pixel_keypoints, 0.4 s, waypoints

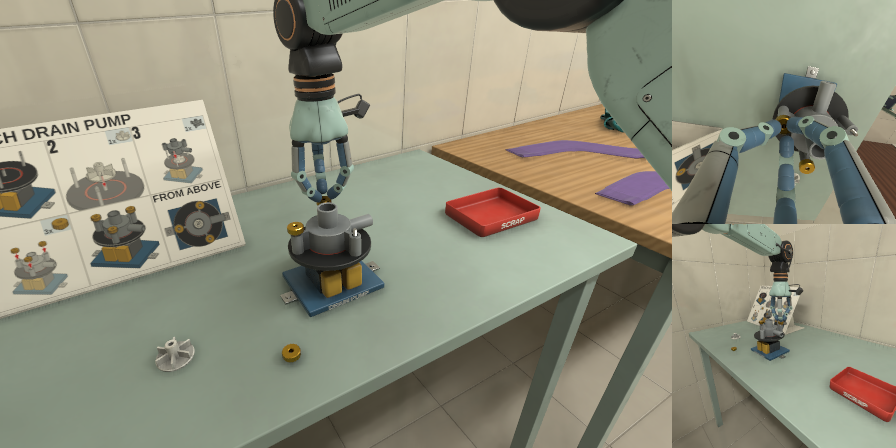R -22 -58 628, 6 86 50, 14 49 -86, 12, tips 0 -13 147, 14 5 148, -11 10 148. Camera 422, -5 -86 -51

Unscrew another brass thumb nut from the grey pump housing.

R480339500492443490480451510t500501499i497501499m501496499
